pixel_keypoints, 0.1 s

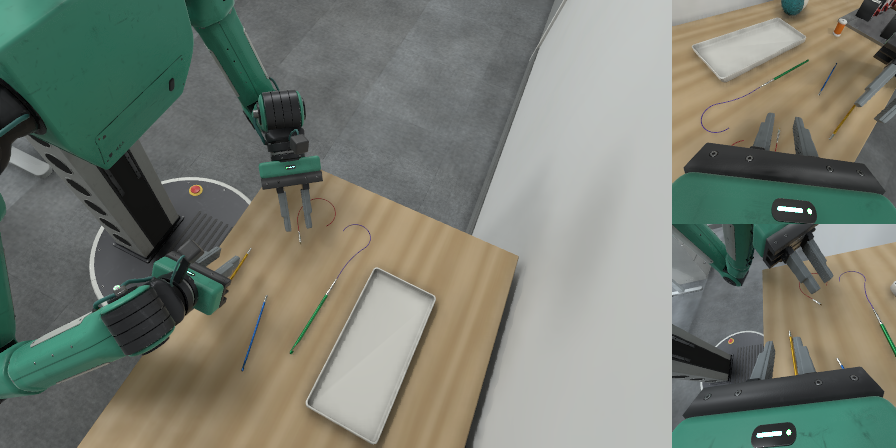R -199 62 740, 30 -32 90, 90 41 -16, 28. L -72 -1 791, 13 98 16, -98 16 -15, 28. Camera 754, 7 -49 -87

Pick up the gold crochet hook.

R347595510377542509400559509 L452406503449503503474497503
